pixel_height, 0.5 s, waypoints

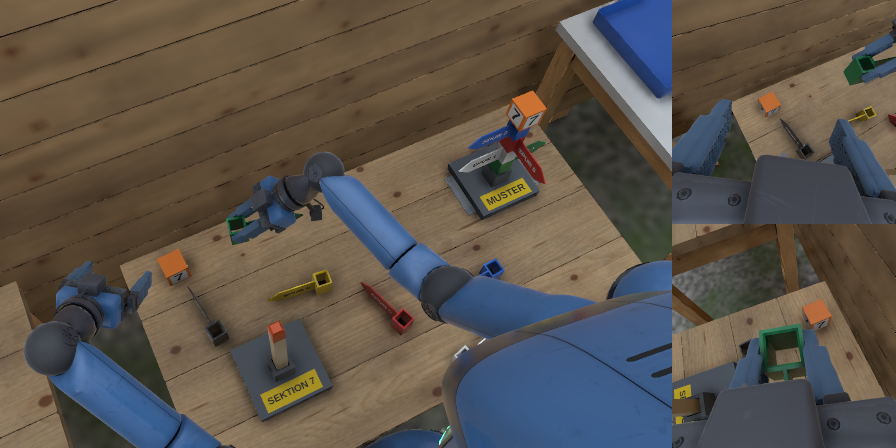R -147 1212 596, -75 63 -21, -27 0 96, 35. L -333 1088 438, 13 64 75, 99 0 -16, 94. Base. Camera 1504, 4 89 45, 100 -4 0

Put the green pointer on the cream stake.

R267295368499482501466 L116275418 B500500500
